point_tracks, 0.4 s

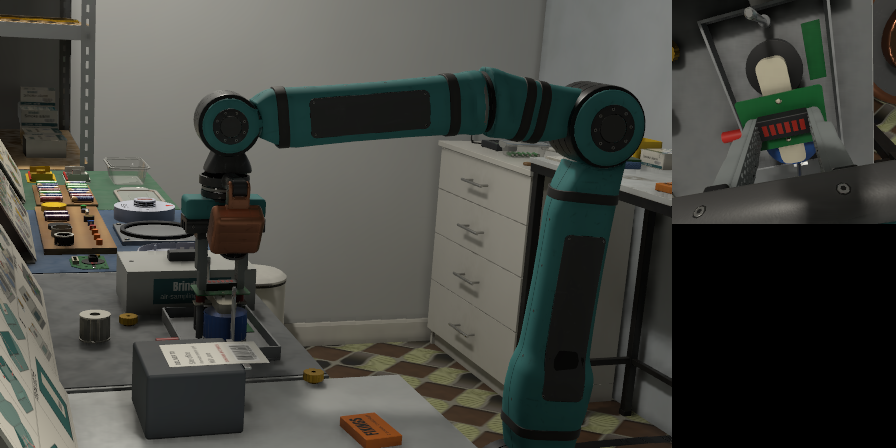R -163 79 1447, -6 98 20, 95 -1 32, 43. Base. Camera 465, 6 -98 -20
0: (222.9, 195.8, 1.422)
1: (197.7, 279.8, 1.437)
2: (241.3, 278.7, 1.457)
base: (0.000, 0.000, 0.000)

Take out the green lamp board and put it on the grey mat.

0: (207.0, 162.2, 1.377)
1: (185.2, 247.3, 1.404)
2: (222.8, 250.5, 1.399)
